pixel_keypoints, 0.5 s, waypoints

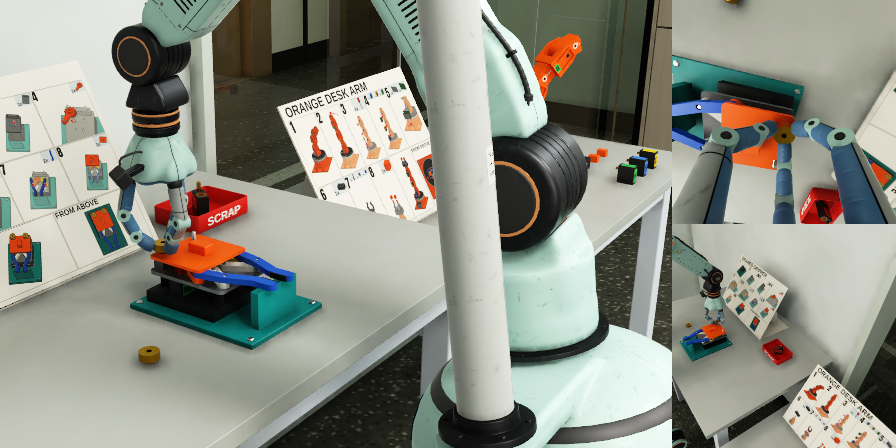R -227 21 1363, 0 93 36, -63 -28 72, 19, tips 0 -17 146, 15 9 146, -15 9 147. Base. Camera 1443, 1 -94 -35

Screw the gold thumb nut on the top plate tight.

R321393499321528502332519496t500515492i482489489m519488488 B500500500
